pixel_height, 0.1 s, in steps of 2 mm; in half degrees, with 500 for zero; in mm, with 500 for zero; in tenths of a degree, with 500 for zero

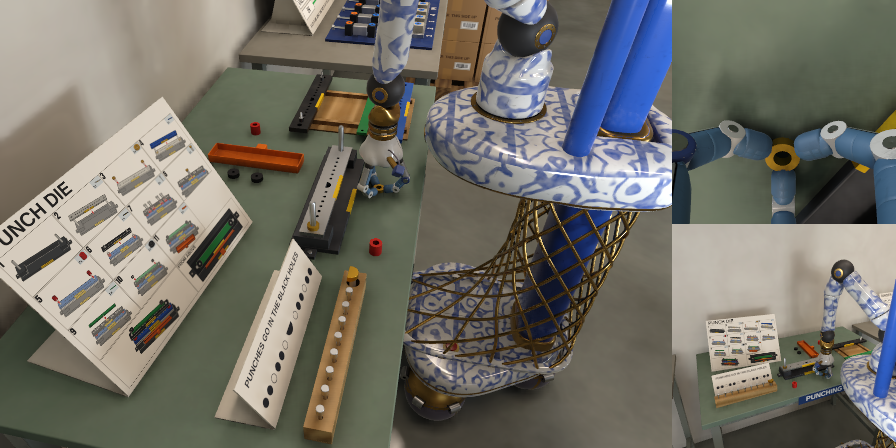R 96 709 914, 0 100 0, -98 0 20, 19, tips 0 -18 132, 15 8 132, -15 8 132. Base. Camera 1530, 0 66 75, 100 0 0

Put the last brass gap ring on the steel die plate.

R378186416500500500485t500503499i496498498m504498498
